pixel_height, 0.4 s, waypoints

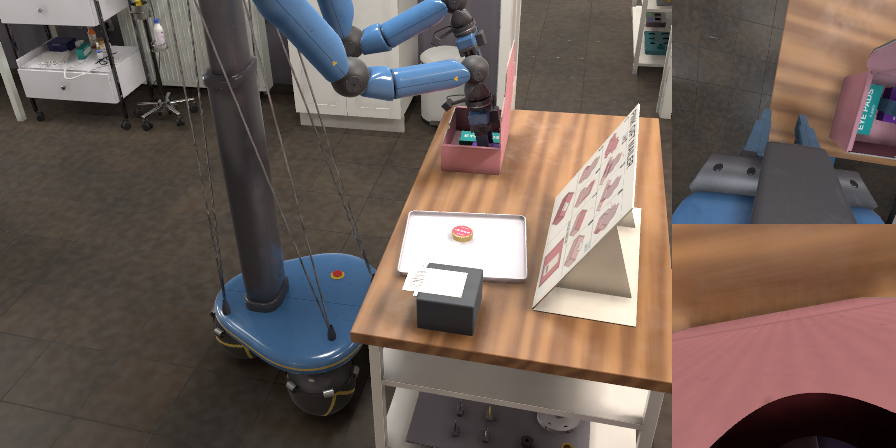R 328 971 1754, 16 99 -5, -28 0 -96, 59. L 349 868 2023, 32 94 -10, -29 0 -96, 36. Base. Camera 990, -4 56 83, 100 8 0

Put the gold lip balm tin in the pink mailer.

R485125090 L478071123 B500500500
